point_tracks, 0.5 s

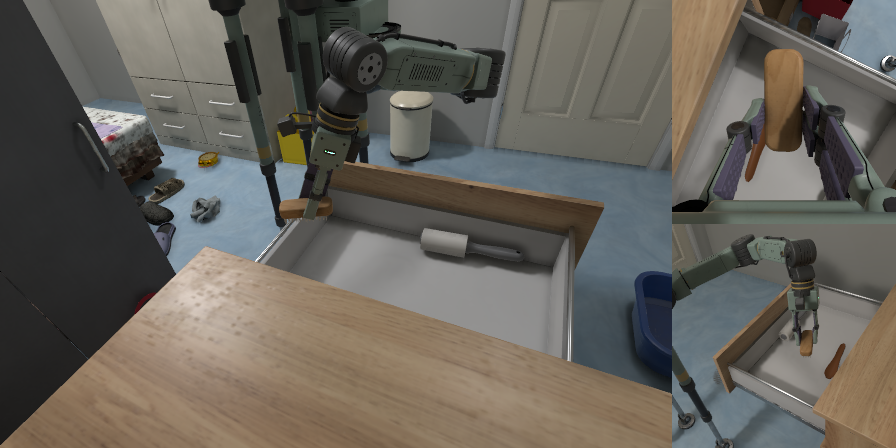R -43 -39 650, -28 77 57, 1 -59 81, 35. Camera 1223, -10 -76 -64
0: (329.3, 140.1, 0.582)
1: (310.0, 209.9, 0.628)
2: (311.9, 193.0, 0.673)

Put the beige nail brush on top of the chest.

0: (265.2, 161.0, 0.518)
1: (256.0, 240.5, 0.557)
2: (251.6, 224.3, 0.593)
